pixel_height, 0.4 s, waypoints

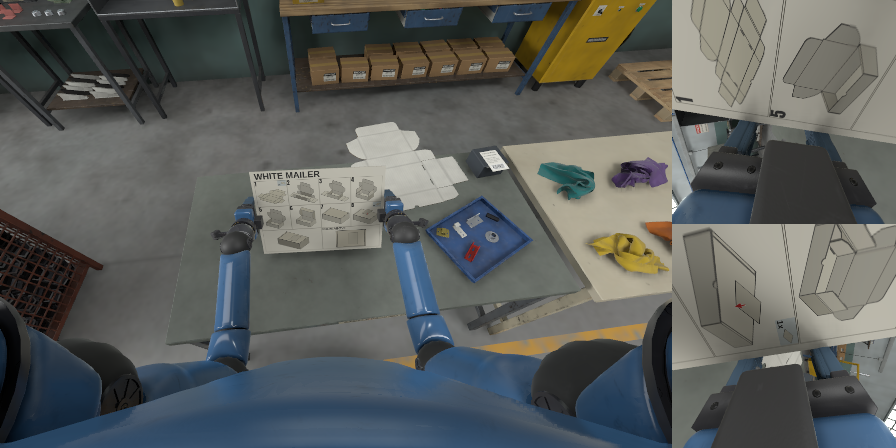R 171 747 552, -6 50 86, -3 -86 50, 66. L -277 745 521, -6 50 86, 3 87 -50, 66. Base. Head 0 58. Camera 915, 0 85 53, 100 0 0

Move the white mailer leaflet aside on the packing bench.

R382202169 L255209170500500500500 B516507511
